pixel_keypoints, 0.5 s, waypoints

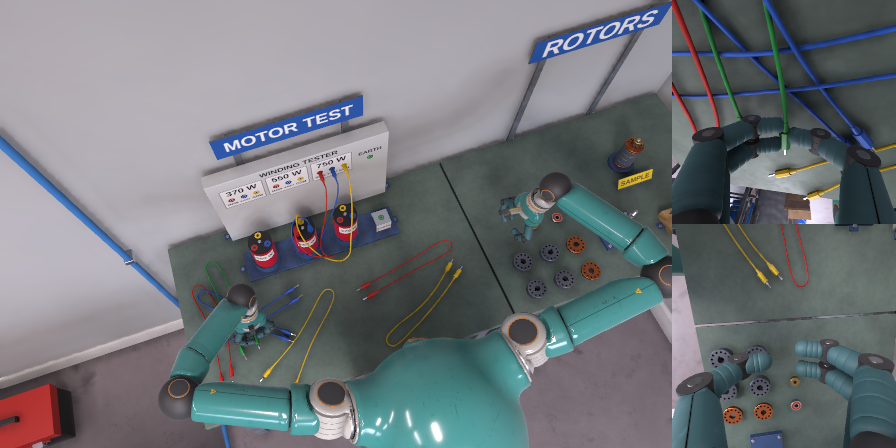R 479 5 1471, -17 39 90, -31 -89 33, 22, tips 0 -20 129, 12 19 130, -12 19 131. L -234 332 1550, 4 62 79, 94 -28 18, 4, tips 0 13 130, 12 -8 130, -12 -9 131. Base. Camera 1548, -5 -43 -90

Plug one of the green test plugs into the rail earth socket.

R693474500t500500500i500501500m500500500 L403629439413653448408655450t500478483i500517489m500520487
